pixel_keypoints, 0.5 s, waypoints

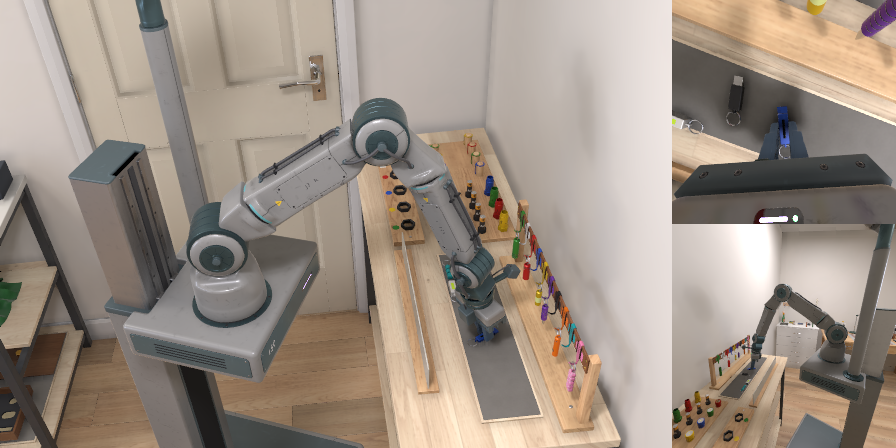R 327 236 1588, 26 69 68, 49 51 -70, 13. Base. Camera 1218, -7 -78 -62

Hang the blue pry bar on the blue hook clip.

R637589491646636486654641492 B500500500
